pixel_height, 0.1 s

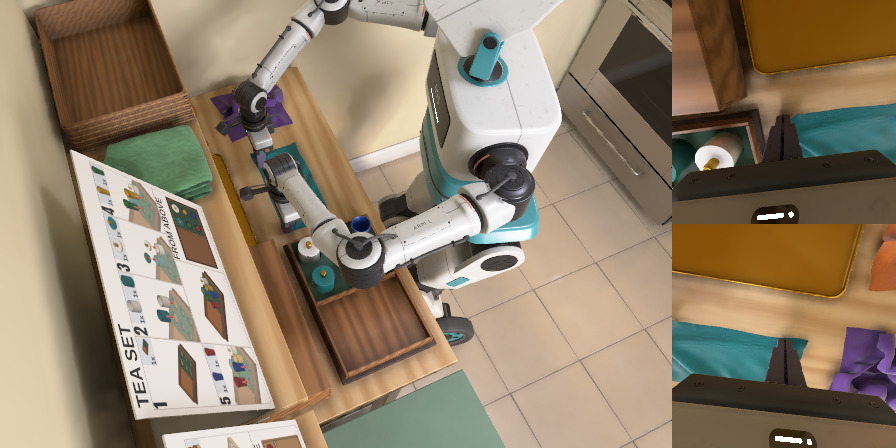R -179 1216 884, 0 100 0, -41 0 91, 2. L -96 1211 675, 0 100 1, -41 -1 91, 2. Base. Camera 1230, 2 87 49, 100 -3 0

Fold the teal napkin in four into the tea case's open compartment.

R260161010500500500501 L286226019500500500501 B500500500
